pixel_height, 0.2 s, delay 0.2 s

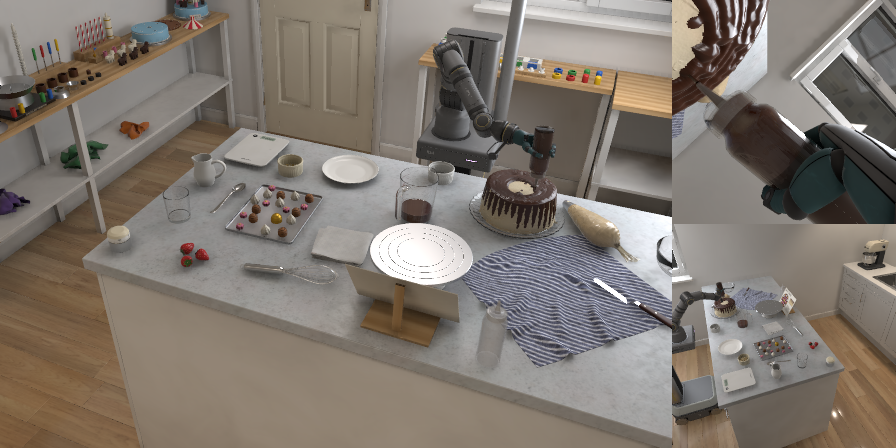R 627 914 1694, 28 4 -96, 96 0 28, 23, tips 14 22 102, 17 62 104, 3 54 103. Base. Camera 1162, 1 57 82, 100 -1 0

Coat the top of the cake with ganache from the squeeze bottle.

R530157248500500500485t502528489i500483497m500494498 B500500500
